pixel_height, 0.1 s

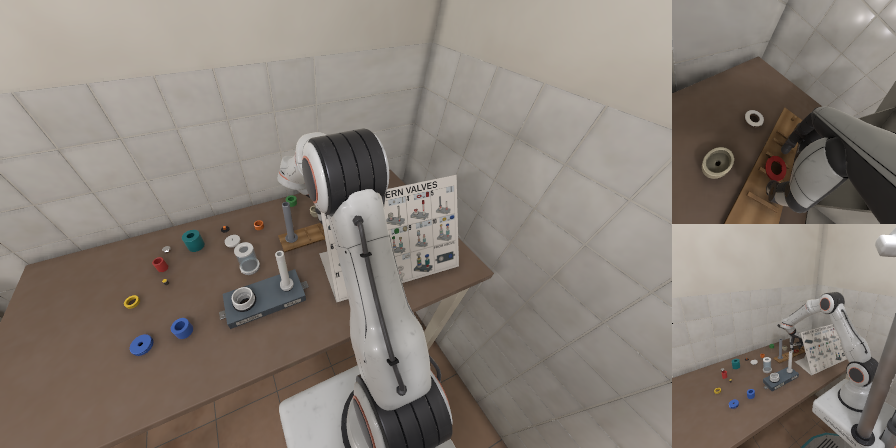R 0 698 703, -1 100 0, 92 0 39, 35, tips 22 28 176, 22 106 178, 9 62 105, -14 57 94, -31 56 85. Base. Camera 737, 0 71 70, 100 0 0

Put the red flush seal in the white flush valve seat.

R335220034500500500501t500499500i500500500m500500500r500500500l500500499 B500500500
